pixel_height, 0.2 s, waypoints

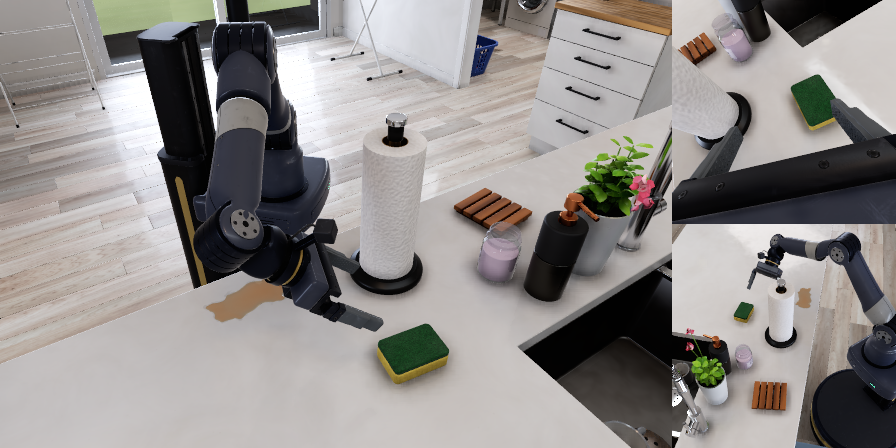R 34 512 502, 76 63 19, 24 0 -97, 110. Camera 626, 0 61 80, 100 1 0

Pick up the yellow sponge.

R376314101499490501500
